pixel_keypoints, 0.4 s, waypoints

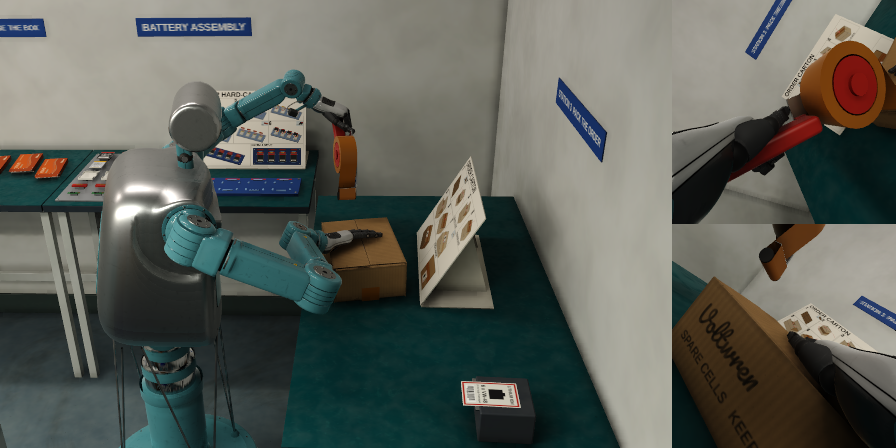R 43 103 2078, 39 70 60, 78 -60 19, 29, tips 53 104 74, 27 144 97, 4 154 102. L 20 -271 2274, 26 77 58, -96 13 26, 0, tips 65 -95 79, 21 -43 78, 5 -42 69. Base. Camera 1066, -1 -90 -45

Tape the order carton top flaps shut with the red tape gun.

R498512502509563502519552501t499500501i501496504m501492507 L502318457511366463518365462t500500500i500500493m501499493 B500500500
